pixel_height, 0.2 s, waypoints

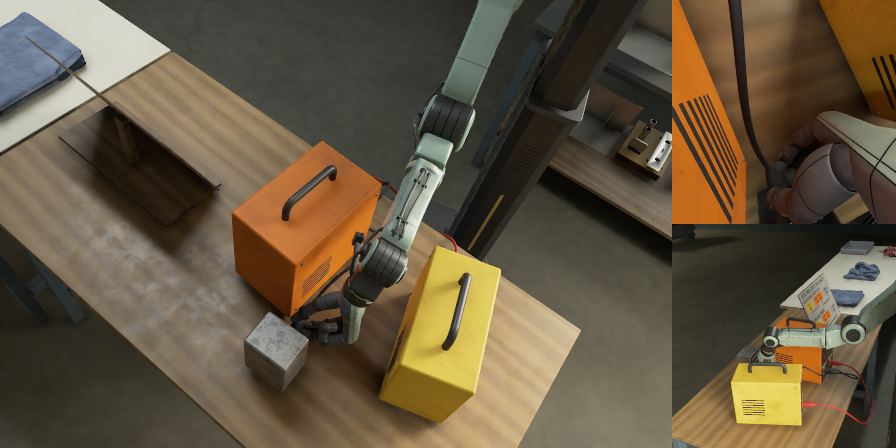R 57 1058 454, -84 54 -6, 54 81 -25, 15, tips 21 38 148, 30 73 149, 9 70 149, -13 52 67. Base. Camera 1118, 10 83 55, 99 -12 0

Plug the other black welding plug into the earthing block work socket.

R301324061500500500486t502527491i498483494m499489495r500500500 B500500500
